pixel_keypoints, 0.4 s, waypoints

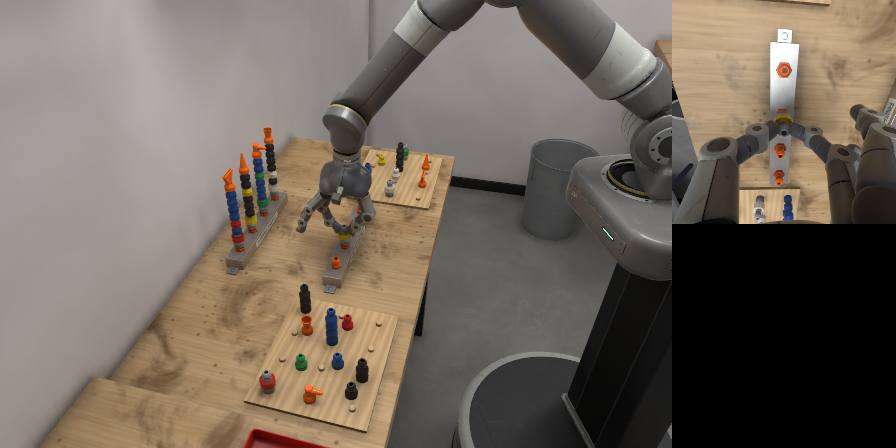R 19 5 1261, -2 80 61, -96 -19 22, 12, tips 0 -19 175, 30 95 176, 0 16 177, -30 103 173. Base. Camera 840, -2 -80 -60

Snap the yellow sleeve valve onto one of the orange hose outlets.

R509435498512500499503499497t500507498i500501500m500488497r500505497
